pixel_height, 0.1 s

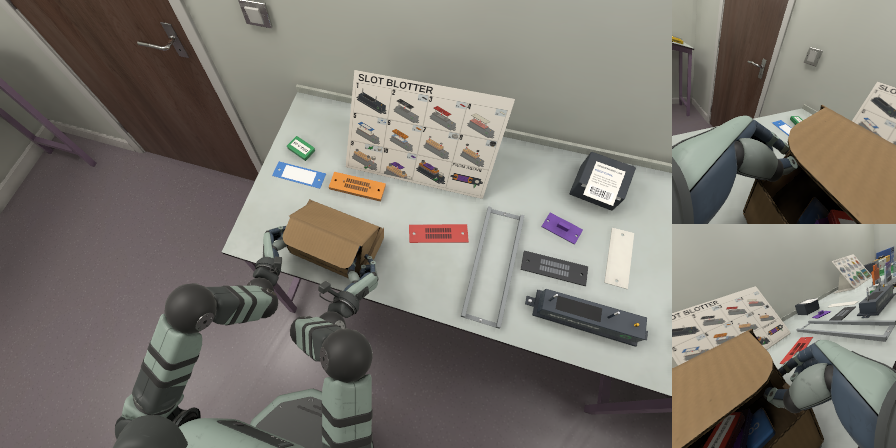R -50 1077 381, -14 35 93, 99 0 15, 10, tips 12 23 104, 13 55 105, 5 37 62, -9 34 55. L -234 1080 472, 71 34 61, 66 -1 -75, 0, tips 13 -32 104, 14 -46 106, 5 -37 55, -8 -36 49. Base. Camera 1184, -10 91 41, 99 11 0

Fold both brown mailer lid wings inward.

R360265115498497497507t500493500i500506500m500499500r500500500 L291229103500500500500t500494499i501508497m500500499r500501501 B500500500
